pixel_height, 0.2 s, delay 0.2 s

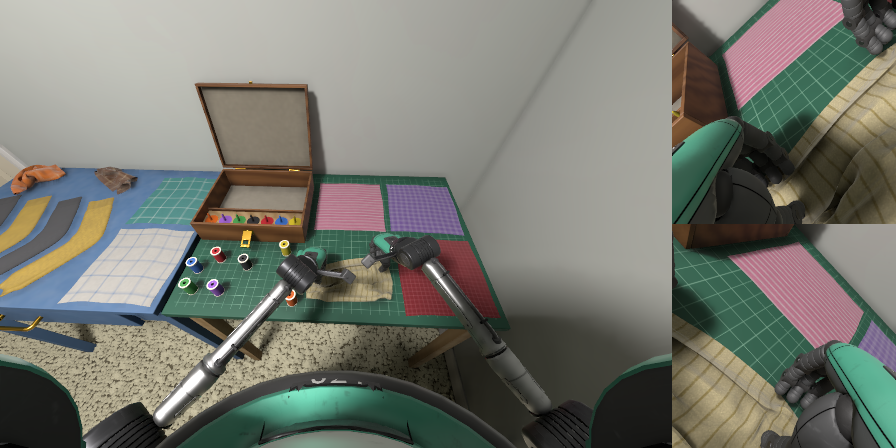R 126 584 348, -3 100 -1, -24 1 97, 36, tips 15 21 124, 21 72 126, 4 72 125, -12 73 121, -28 75 110. L -47 597 312, 2 100 0, -11 0 -99, 25, tips 15 -27 124, 21 -67 125, 3 -67 125, -13 -67 122, -27 -69 110. Base. Head 0 48. Camera 612, 0 76 65, 100 0 0

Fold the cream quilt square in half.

R376261022500500500500t500501501i500500500m500499500r500499500l500500500 L319274012499500500501t500500501i500500500m500500501r500499500l500500500 B500500500
